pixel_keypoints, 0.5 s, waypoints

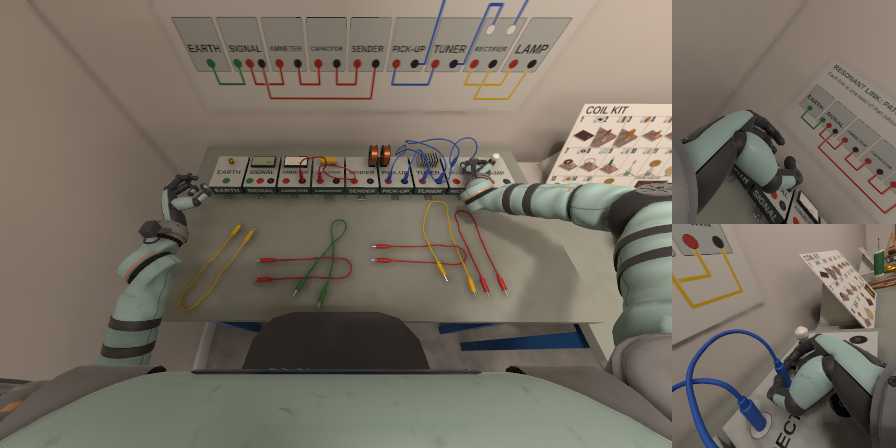R 423 -200 723, -23 -56 80, 97 -21 13, 2, tips 17 29 89, 16 49 92, 6 38 53. L -291 -96 491, 65 -66 38, 76 56 -32, 11, tips 15 -23 90, 14 -57 91, 5 -37 62. Base. Head 0 55. Camera 576, 0 -50 -86

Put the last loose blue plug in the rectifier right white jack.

R659428502624408501633406503t498492501i499509499m500500505 L315486501373440499363427503t500500500i499499500m500500499 B500500500 E500499
